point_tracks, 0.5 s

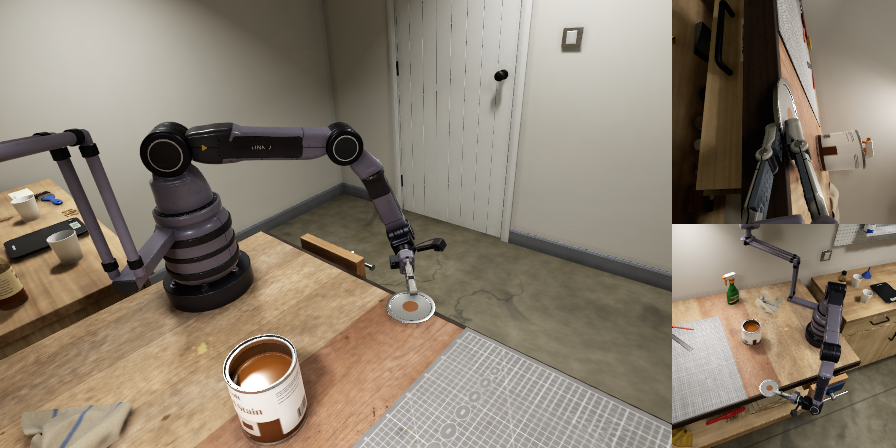R 164 143 859, 0 60 -80, -11 -79 -60, 4. Camera 1418, -11 -88 -46
0: (403.8, 252.7, 0.955)
1: (411.6, 293.7, 0.867)
2: (411.6, 285.9, 0.852)

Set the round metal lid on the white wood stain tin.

0: (400.2, 243.5, 0.936)
1: (407.9, 284.1, 0.847)
2: (407.9, 277.4, 0.834)
